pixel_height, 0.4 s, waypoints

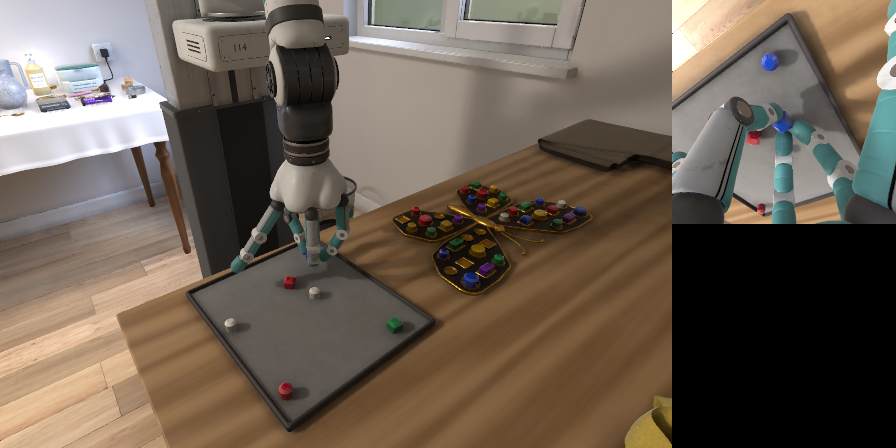R -42 345 495, 0 100 0, 67 0 -74, 16, tips 0 -16 147, 108 -35 133, 9 12 147, -10 13 147, -107 -35 134. Camera 385, -1 52 86, 100 2 0

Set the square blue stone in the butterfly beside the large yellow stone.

R403226062500505500485t500502499i500500500m498498499r502498499l496499496
